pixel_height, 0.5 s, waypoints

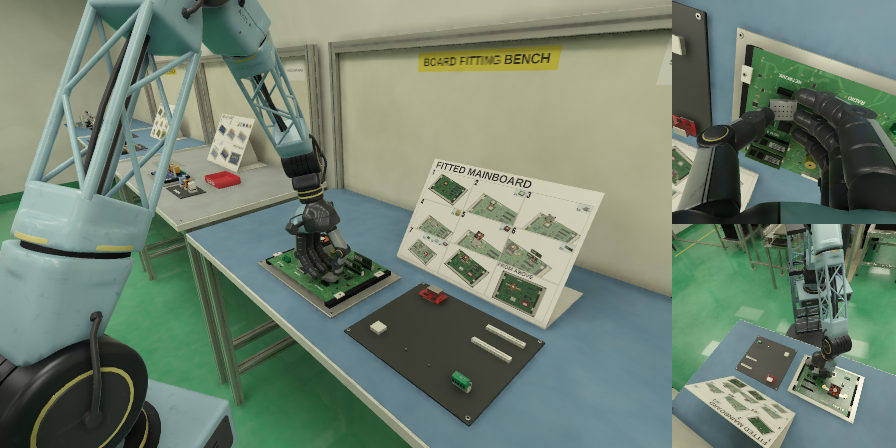R -41 472 794, 17 98 -12, -78 21 59, 24, tips 0 -25 176, 30 23 178, 0 23 178, -30 22 178. Base. Camera 527, -2 41 91, 100 5 0

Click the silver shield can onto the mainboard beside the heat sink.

R327267051500500500495t500504500i500495500m500496500r500496500 B500500500
